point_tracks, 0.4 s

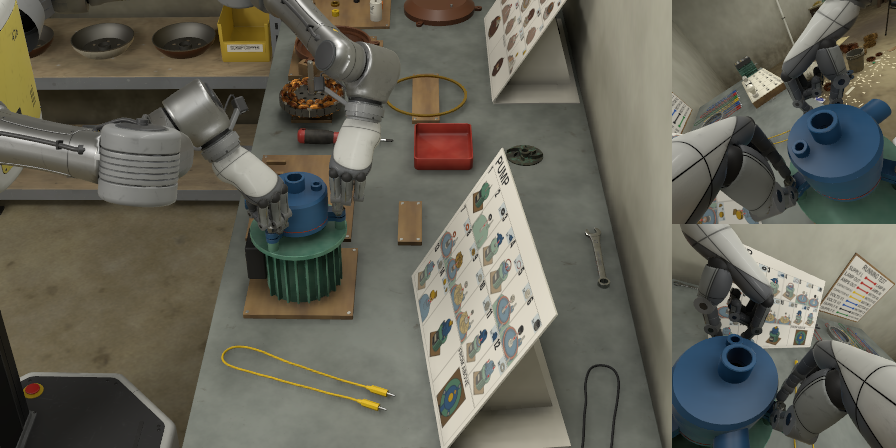R -106 1 1825, 12 75 66, 75 36 -55, 4, tips 16 36 134, 19 64 135, 7 47 74, -11 44 66. L 8 -35 1866, -8 78 62, 19 -60 78, 4, tips 16 -36 133, 17 -65 135, 7 -47 71, -11 -45 63. Base. Camera 1246, -4 -81 -59
0: (258.8, 166.9, 1.746)
1: (265.5, 220.8, 1.831)
2: (275.8, 226.0, 1.818)
3: (0.016, 0.036, 0.134)
4: (0.019, 0.064, 0.135)
5: (0.007, 0.047, 0.074)
6: (-0.011, 0.044, 0.066)
10: (345.4, 143.8, 1.792)
11: (340.8, 198.5, 1.875)
12: (338.2, 206.7, 1.857)
13: (0.016, -0.036, 0.133)
14: (0.017, -0.065, 0.135)
15: (0.007, -0.047, 0.071)
16: (-0.011, -0.045, 0.063)
base: (0.000, 0.000, 0.000)

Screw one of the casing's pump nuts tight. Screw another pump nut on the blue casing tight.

0: (263.1, 168.7, 1.741)
1: (263.1, 223.6, 1.825)
2: (277.4, 224.0, 1.822)
3: (0.016, 0.035, 0.134)
4: (0.018, 0.066, 0.135)
5: (0.007, 0.047, 0.077)
6: (-0.011, 0.044, 0.069)
10: (343.8, 139.9, 1.800)
11: (336.3, 198.7, 1.874)
12: (341.7, 205.4, 1.858)
13: (0.016, -0.037, 0.134)
14: (0.017, -0.064, 0.134)
15: (0.007, -0.047, 0.076)
16: (-0.011, -0.044, 0.067)
